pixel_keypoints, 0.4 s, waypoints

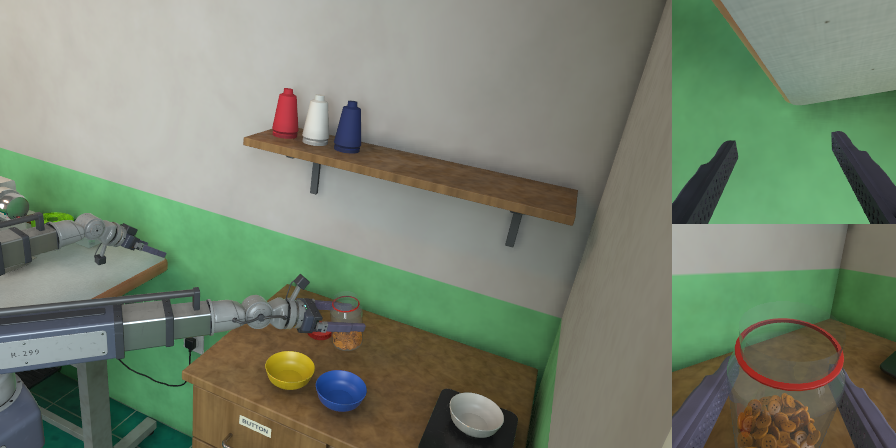R 40 221 1262, 90 12 42, 34 41 -85, 75. L -571 78 1654, 43 30 85, -80 -32 51, 80. Camera 1598, 11 -91 -39

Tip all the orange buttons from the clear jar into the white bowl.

R470633497510621493522652500 L288520500
